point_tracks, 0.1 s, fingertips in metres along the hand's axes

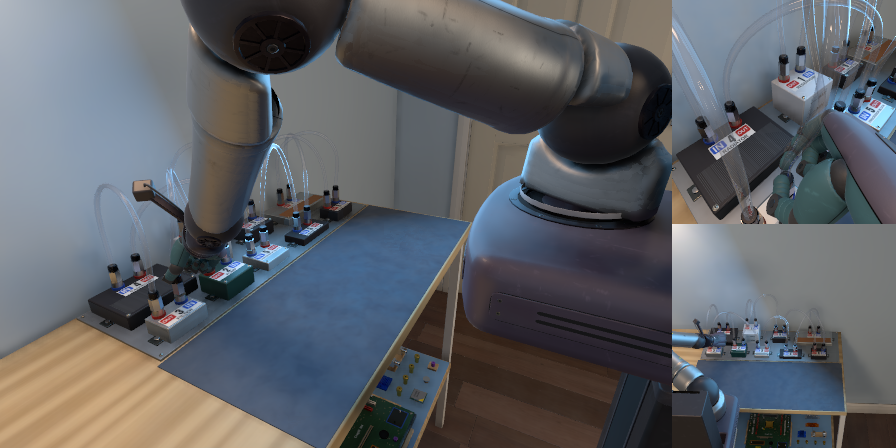R -286 90 711, -57 74 35, 4 -40 91, 1, tips 18 33 106, 19 55 108, 6 43 74, -10 41 66, -21 39 60. Base. Camera 451, -3 -91 -40
0: (203.1, 223.5, 0.669)
1: (169.7, 277.3, 0.702)
2: (174.5, 271.2, 0.721)
3 thumb: (0.018, 0.033, 0.106)
4 index: (0.019, 0.055, 0.108)
5 middle: (0.006, 0.043, 0.074)
6 ring: (-0.010, 0.041, 0.066)
7 little: (-0.021, 0.039, 0.060)
base: (0.000, 0.000, 0.000)

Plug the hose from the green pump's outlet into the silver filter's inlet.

0: (203.0, 229.7, 0.673)
1: (170.0, 282.9, 0.706)
2: (174.6, 276.9, 0.725)
3 thumb: (0.021, 0.059, 0.090)
4 index: (0.025, 0.031, 0.089)
5 middle: (0.006, 0.043, 0.072)
6 ring: (-0.010, 0.041, 0.063)
7 little: (-0.021, 0.039, 0.058)
